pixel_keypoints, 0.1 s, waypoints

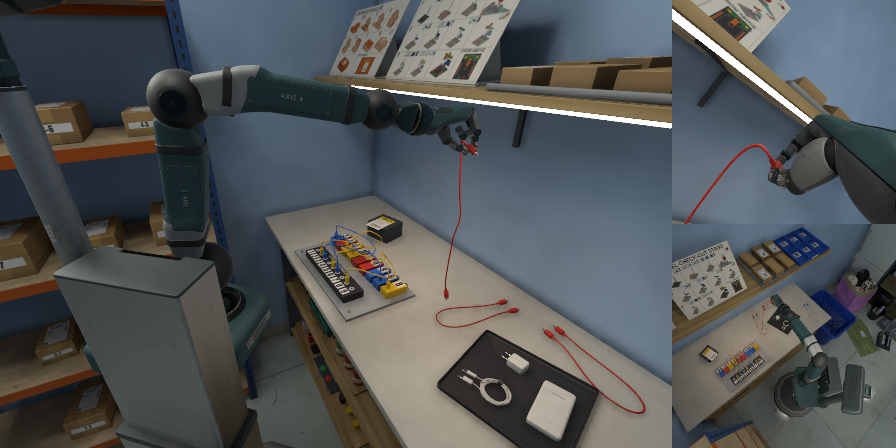R 294 -172 731, 61 59 53, 77 -58 -25, 1, tips 15 35 124, 16 58 125, 7 45 63. Base. Camera 742, -3 -89 -45

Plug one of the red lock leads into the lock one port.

R607308487629375490635369491t502514495i503484494m500500500 B501500500
